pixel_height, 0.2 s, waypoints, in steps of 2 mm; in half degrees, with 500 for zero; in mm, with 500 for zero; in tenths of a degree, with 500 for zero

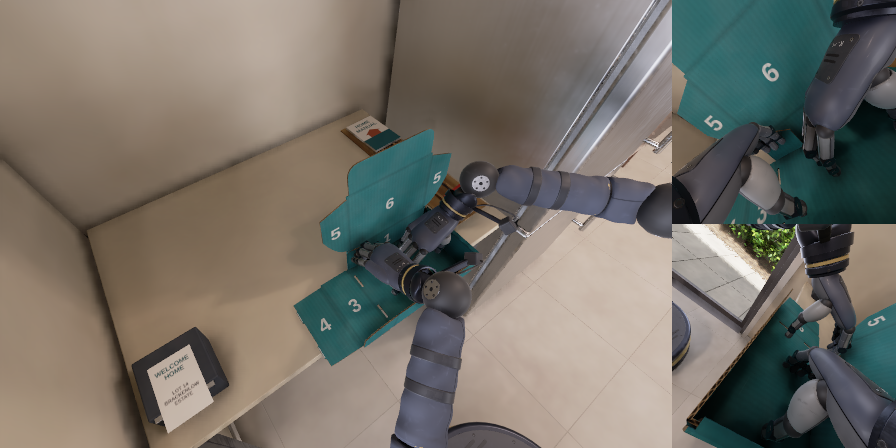R 191 658 401, -3 100 3, -83 -1 -55, 85, tips 15 -3 124, 21 98 125, 4 97 125, -13 97 122, -27 95 107. L 89 632 355, -15 97 21, 55 26 -80, 85, tips 15 4 124, 21 -97 125, 3 -96 125, -13 -98 121, -28 -99 105. Base. Camera 1474, -1 79 61, 100 2 0

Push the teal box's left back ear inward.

R421263398500500495502t501505501i500500500m498512501r500500500l499504498 L379275435501501500502t499500500i500500500m501496499r500500500l500499500
